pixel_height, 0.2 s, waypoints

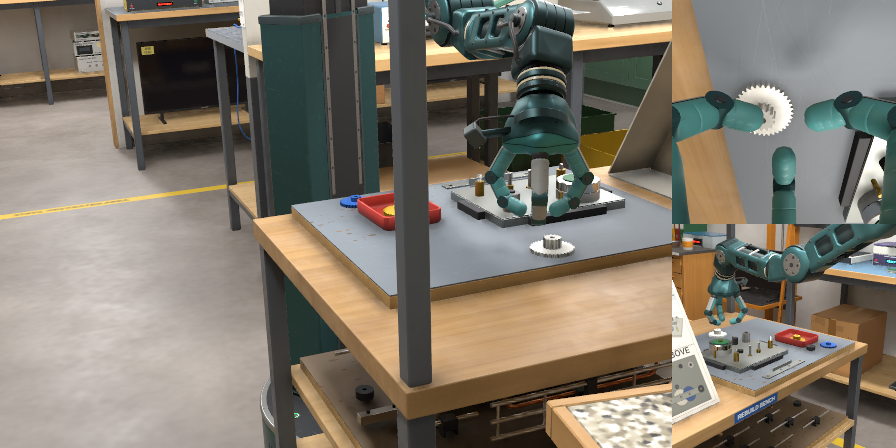R 240 354 1066, 0 100 1, 20 -1 98, 34, tips 0 -25 136, 22 13 136, -22 13 136. Base. Camera 411, -2 31 95, 100 5 0

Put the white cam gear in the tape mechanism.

R550230044499491500499t500500500i500500500m500500500 B501500500
